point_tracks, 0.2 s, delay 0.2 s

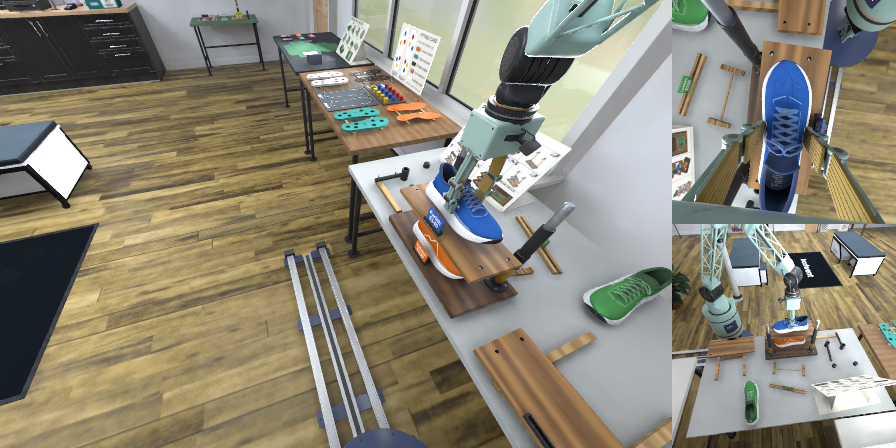R 355 -64 684, 2 67 74, -95 23 -19, 77. Base. Head 37 48. Camera 731, 0 -67 -74
0: (482.4, 162.4, 0.596)
1: (478.9, 195.9, 0.694)
2: (448.7, 203.4, 0.675)
base: (0.000, 0.000, 0.000)
head: (0.651, 0.836)

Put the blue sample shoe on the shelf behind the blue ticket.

0: (480.2, 167.8, 0.605)
1: (475.5, 200.2, 0.702)
2: (448.5, 207.1, 0.686)
head: (0.649, 0.837)
